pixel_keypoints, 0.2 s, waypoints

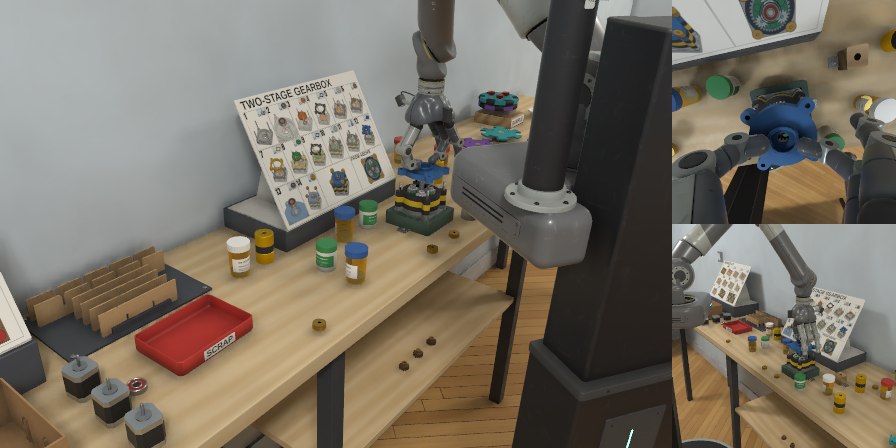R 210 -140 1438, -1 90 44, 80 -26 55, 32, tips 0 -30 158, 30 95 176, 0 26 160, -30 95 176. Base. Camera 647, 1 -90 -44

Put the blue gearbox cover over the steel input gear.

R591338500581414503592410498t500509496i500500500m500488495r500500500 B500500500
